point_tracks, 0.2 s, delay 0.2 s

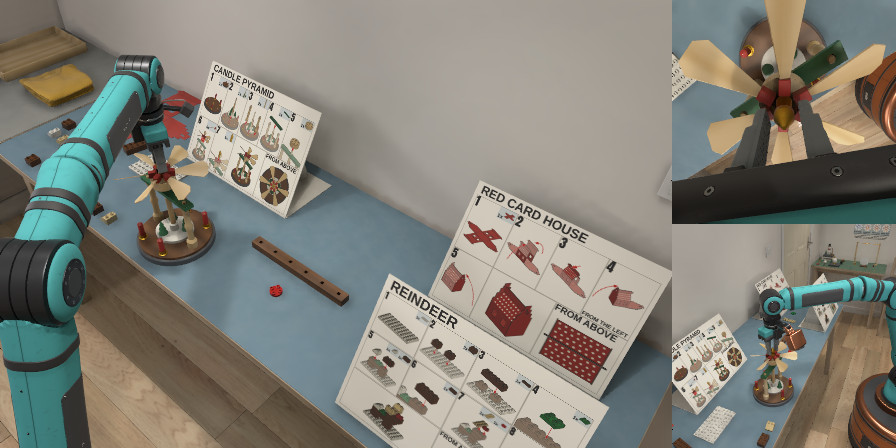R -410 -142 1378, -1 74 68, 45 61 -65, 30. Base. Camera 1081, 1 -73 -68
0: (148.5, 117.7, 1.297)
1: (156.1, 156.1, 1.394)
2: (161.7, 167.7, 1.362)
base: (0.000, 0.000, 0.000)

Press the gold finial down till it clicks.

0: (149.2, 120.5, 1.302)
1: (156.7, 158.6, 1.399)
2: (162.3, 170.2, 1.367)
